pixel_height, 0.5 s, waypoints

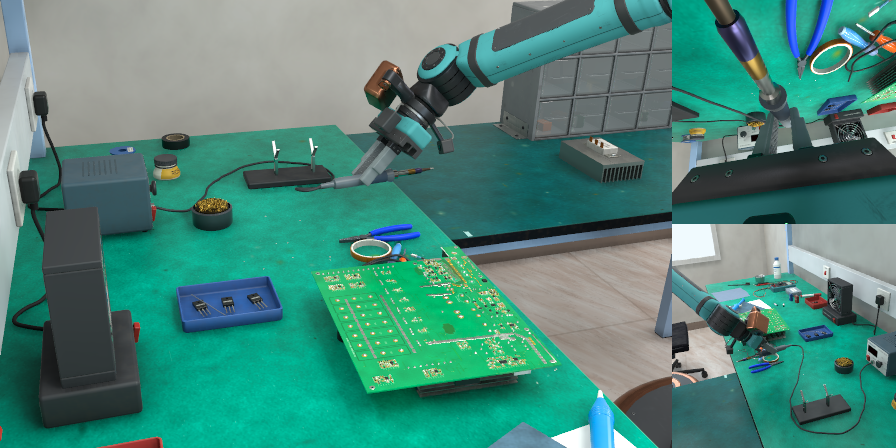R 55 479 1233, -64 71 -30, 43 0 -91, 18. Camera 582, 1 42 91, 100 -1 0

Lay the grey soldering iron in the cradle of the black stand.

R331160107501506500482
